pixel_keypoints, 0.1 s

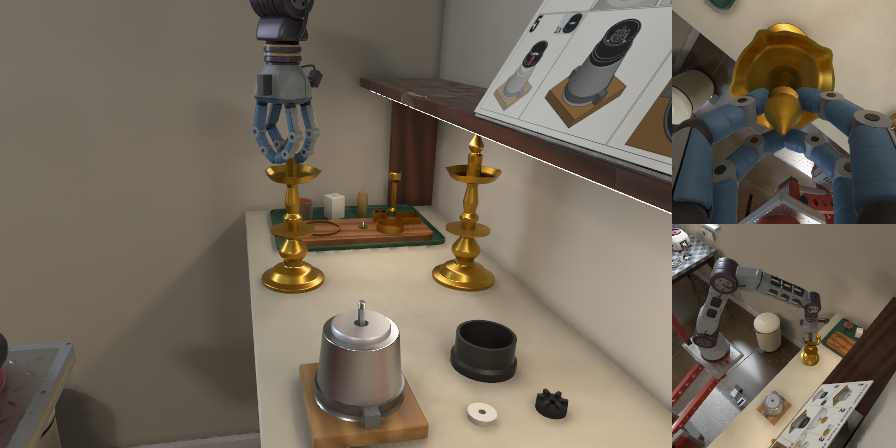R -86 -114 900, -1 94 33, 80 21 -56, 16, tips 18 -16 145, 18 16 145, -18 5 141, -18 -5 141. Base. Camera 426, 2 -94 -33

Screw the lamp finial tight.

R444286507443393505447397507t500529484i500461476m500473483r500527483 B500500500
